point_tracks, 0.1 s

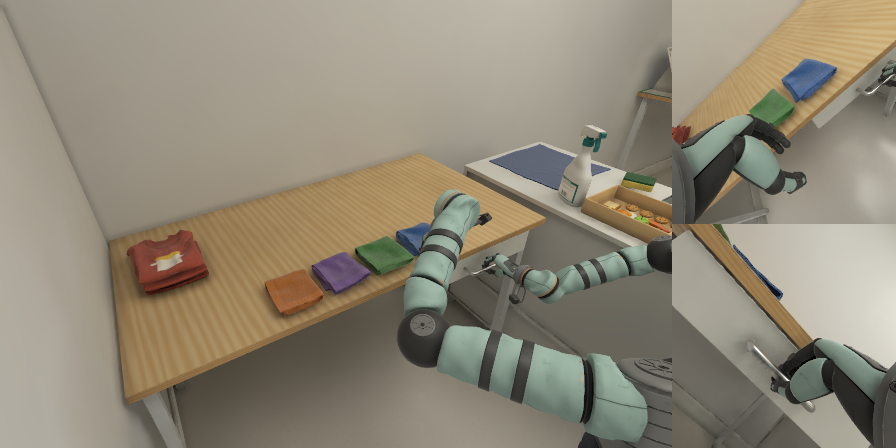R 479 143 1248, -29 31 90, -38 -90 19, 0, tips 13 36 103, 18 43 104, 5 41 103. L 253 96 962, 23 88 42, 48 28 -83, 38, tips 13 -14 104, 17 -64 105, 4 -65 105. Base. Camera 1523, -4 -84 -55
0: (511.9, 259.3, 1.140)
1: (486.9, 270.8, 1.247)
2: (484.0, 265.0, 1.250)
3: (0.013, 0.036, 0.103)
4: (0.018, 0.043, 0.104)
5: (0.005, 0.041, 0.103)
10: (431.8, 218.9, 0.911)
11: (446.4, 266.3, 0.938)
12: (430.1, 257.8, 0.986)
13: (0.013, -0.014, 0.104)
14: (0.017, -0.064, 0.105)
15: (0.004, -0.065, 0.105)
base: (0.000, 0.000, 0.000)

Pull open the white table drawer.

0: (514.6, 259.9, 1.131)
1: (489.2, 271.4, 1.238)
2: (486.3, 265.5, 1.242)
3: (0.017, 0.064, 0.087)
4: (0.017, 0.026, 0.094)
5: (0.004, 0.036, 0.100)
10: (431.8, 219.1, 0.911)
11: (446.4, 266.4, 0.938)
12: (430.1, 257.9, 0.986)
